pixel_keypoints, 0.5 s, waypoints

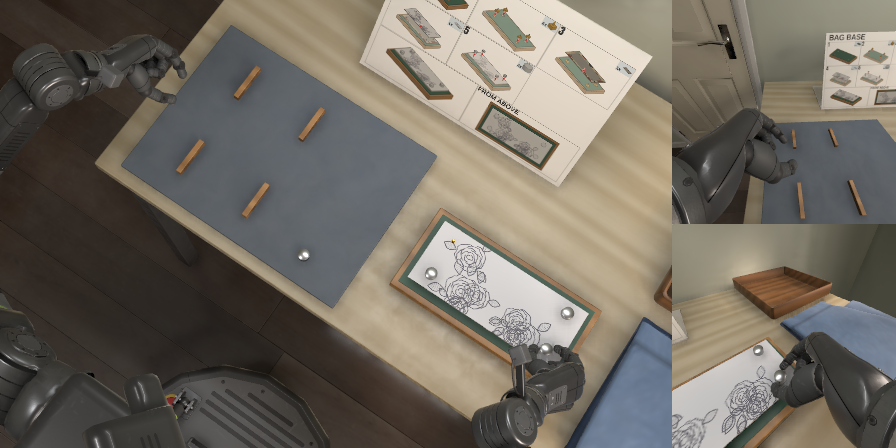R 341 204 1440, 0 -35 94, 100 1 1, 13, tips 16 26 125, 15 65 126, 7 44 67, -10 41 59, -22 41 53. L -254 -219 1408, 53 40 75, -33 91 -25, 17, tips 15 -25 125, 15 -69 125, 6 -43 74, -10 -40 66, -21 -39 59. Base. Camera 1498, 1 -26 -97

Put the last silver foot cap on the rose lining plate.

R728749489698689490723690490t500497500i499504499m500500504r500500505l500500503 L285228500334305500343275500t500500500i500500500m500500499r500501500l500500500 B500499500
